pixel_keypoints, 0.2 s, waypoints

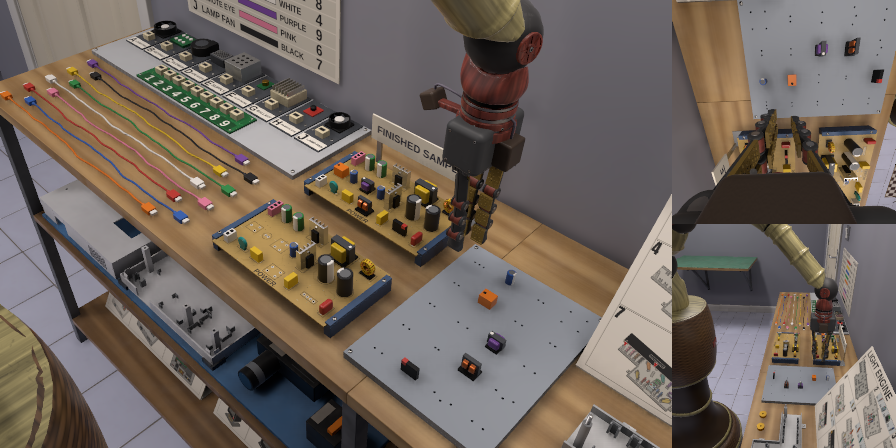R 171 9 891, -2 76 65, -70 46 -55, 22. Camera 668, 1 -76 -65

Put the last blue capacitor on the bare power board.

R693434501684531500666554501
